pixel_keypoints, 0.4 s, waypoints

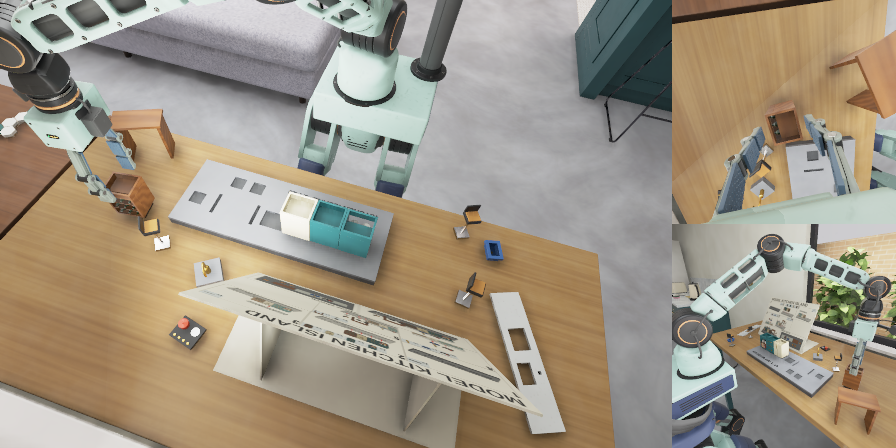R -423 -90 695, -6 52 85, 16 -83 53, 71. Base. Camera 679, 6 -53 -85

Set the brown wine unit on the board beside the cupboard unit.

R251367517271461516293408514 B500500500
